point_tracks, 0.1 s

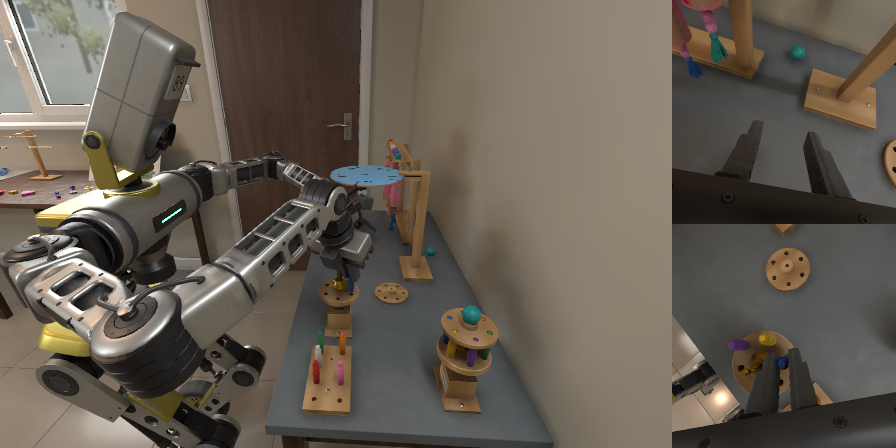R 31 101 642, 24 67 71, 84 21 -49, 11. L 117 31 970, 73 61 31, 4 42 -91, 42. Base. Camera 513, -1 -91 -42
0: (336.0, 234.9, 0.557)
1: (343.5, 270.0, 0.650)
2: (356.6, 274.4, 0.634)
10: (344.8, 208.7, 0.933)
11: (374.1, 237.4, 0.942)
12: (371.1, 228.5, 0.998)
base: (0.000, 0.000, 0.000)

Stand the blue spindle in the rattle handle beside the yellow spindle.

0: (335.9, 235.7, 0.558)
1: (345.8, 271.4, 0.647)
2: (354.3, 274.3, 0.637)
10: (344.7, 208.8, 0.933)
11: (374.1, 237.5, 0.942)
12: (371.1, 228.5, 0.998)
